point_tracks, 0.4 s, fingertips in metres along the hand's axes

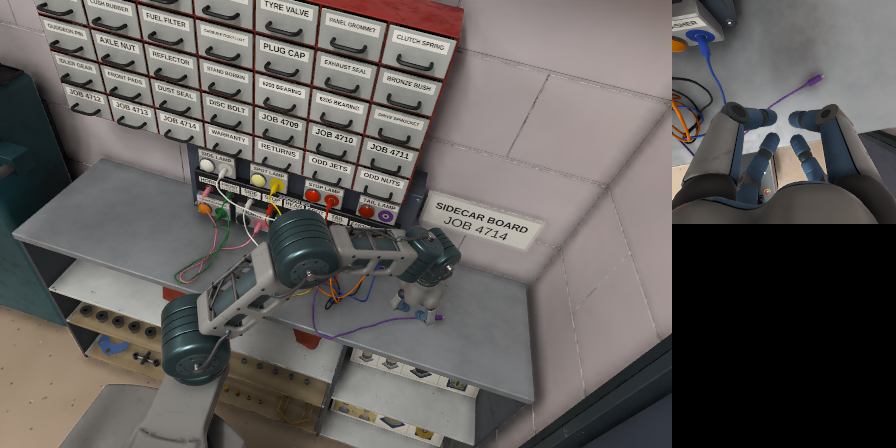R 192 193 1025, 0 54 84, 33 80 -51, 33, tips 0 -26 157, 22 0 157, 0 26 157, -22 0 158. Base. Camera 1644, 14 -70 -70
0: (422.6, 281.7, 0.924)
1: (409.4, 292.9, 1.038)
2: (418.7, 312.5, 1.011)
3 thumb: (0.000, -0.026, 0.157)
4 index: (0.022, 0.000, 0.157)
5 middle: (0.000, 0.026, 0.157)
6 ring: (-0.022, 0.000, 0.158)
base: (0.000, 0.000, 0.000)

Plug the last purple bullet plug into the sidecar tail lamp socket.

0: (444.1, 286.5, 0.965)
1: (427.5, 304.5, 1.070)
2: (431.8, 323.4, 1.034)
3 thumb: (0.000, -0.027, 0.156)
6 ring: (-0.022, 0.000, 0.157)
